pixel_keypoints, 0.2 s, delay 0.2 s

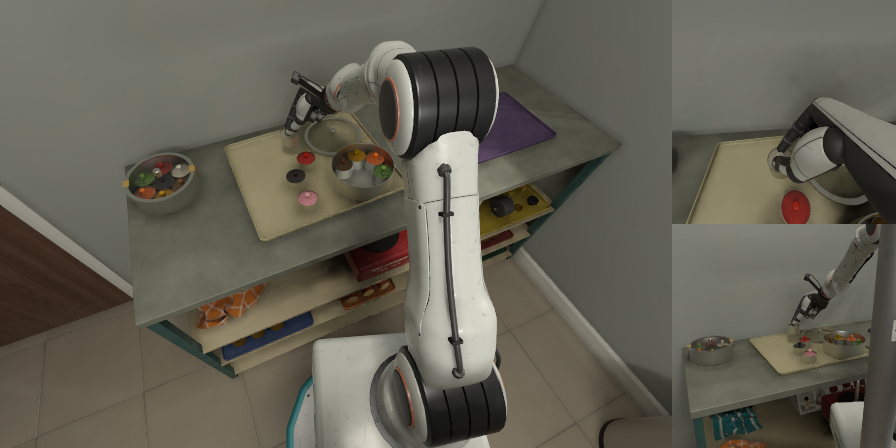R -136 -290 933, -58 49 66, -5 -82 57, 0, tips 21 51 176, 23 80 178, 9 63 89, -14 60 80, -31 59 72. Camera 716, 0 -57 -82

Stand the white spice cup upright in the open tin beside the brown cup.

R493302448470357446468350446t501513496i502488496m500501499r500500500l501500500
